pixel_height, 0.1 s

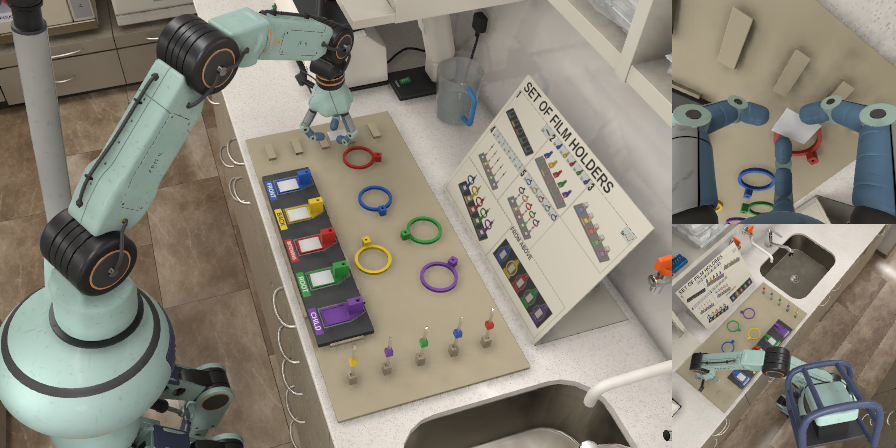R -22 1037 1214, 0 100 1, 95 0 30, 33, tips 0 -24 132, 22 12 132, -22 12 132. Base. Camera 1086, -1 74 68, 100 1 0

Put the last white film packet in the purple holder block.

R310146061499500501499t500500500i499499499m501500499 B500500500
